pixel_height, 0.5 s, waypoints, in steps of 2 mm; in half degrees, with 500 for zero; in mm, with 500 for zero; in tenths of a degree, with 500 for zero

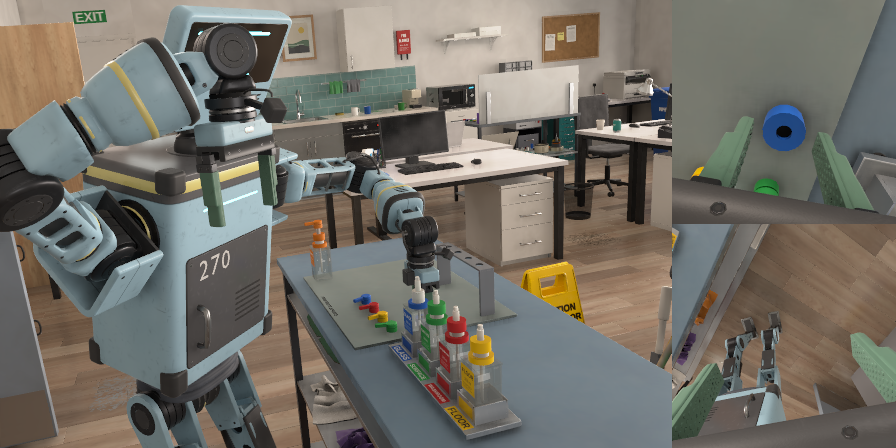R -143 180 826, 0 100 0, -49 0 -87, 110. L 168 619 1434, -1 100 0, 28 0 -96, 52. Base. Camera 1515, -2 25 97, 100 9 0

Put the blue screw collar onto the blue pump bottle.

R244206667 L423318436499500499500 B500500500
